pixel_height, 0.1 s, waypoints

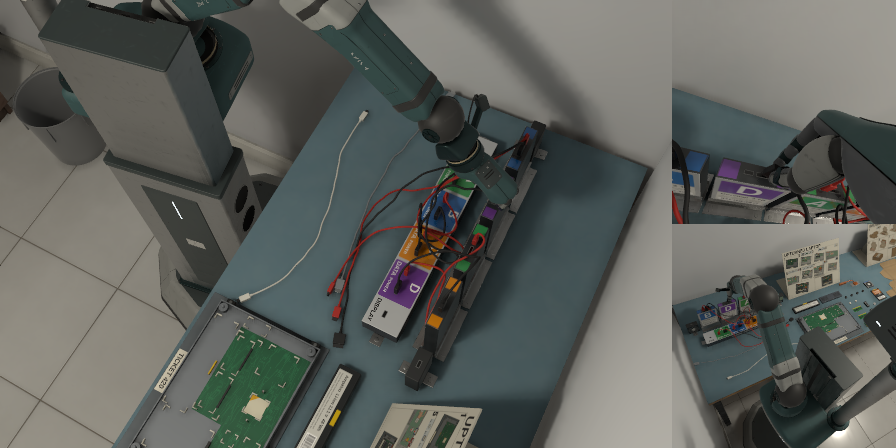R 202 1249 669, 11 97 20, 66 8 -75, 0, tips 12 38 125, 16 55 126, 7 45 63. Base. Camera 1431, -7 89 45, 100 7 0

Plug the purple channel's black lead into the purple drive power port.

R495196177501501499501t504512496i502487495m500500500 B500500499
